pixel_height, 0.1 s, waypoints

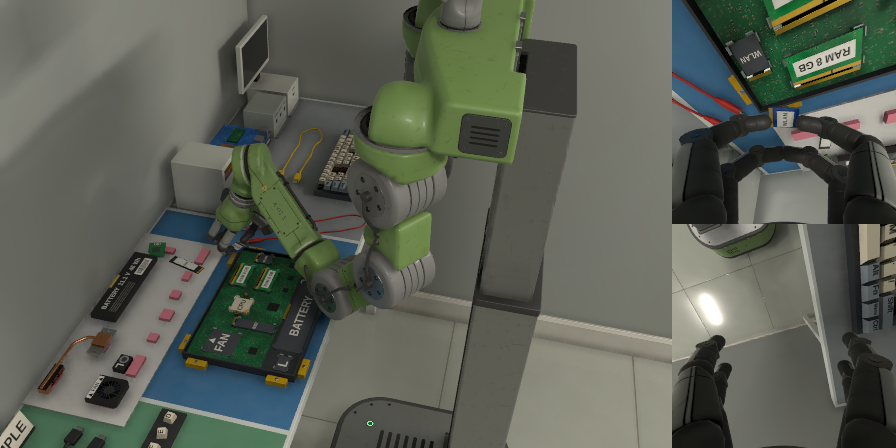R 245 1029 1727, 0 100 0, -87 0 49, 126, tips 18 -74 147, 18 74 147, -18 74 147, -18 -74 147. L -213 1057 1281, -26 94 20, -60 0 -80, 23, tips 18 19 131, 18 -20 131, -18 -6 129, -18 6 130. Base. Camera 1109, 1 62 79, 100 -2 0

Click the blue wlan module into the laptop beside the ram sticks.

R421128081500500500500r500500500 L238244052499436500485t500494497i500510495m500506496r500495497 B500500500
